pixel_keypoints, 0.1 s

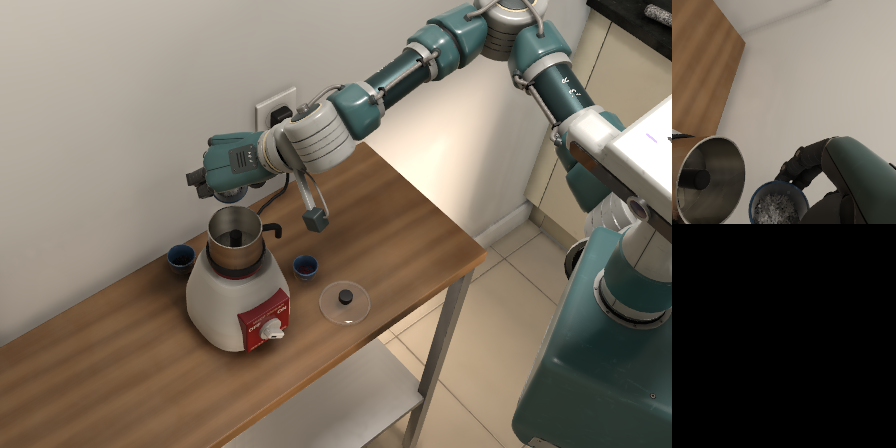R -155 -60 1232, -18 9 98, -97 16 -20, 45, tips 16 18 124, 24 78 125, 6 77 125, -10 43 56, -22 42 51. Base. Camera 2074, 6 -62 -78

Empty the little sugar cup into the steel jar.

R403460500410439497376446499t500520496i499490498m501490497r500500500l501499501 B500500500
